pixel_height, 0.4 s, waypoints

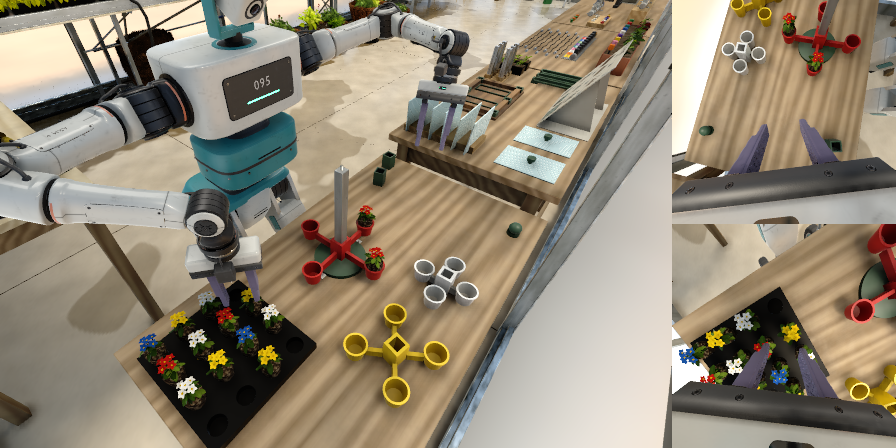R -204 619 418, 0 100 6, 98 -1 19, 53. L 274 510 870, -12 94 -32, -94 0 34, 58. Base. Camera 749, 0 69 72, 100 0 0

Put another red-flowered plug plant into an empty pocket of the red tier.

R219305127493482500500 L429143240500500500500 B500500500
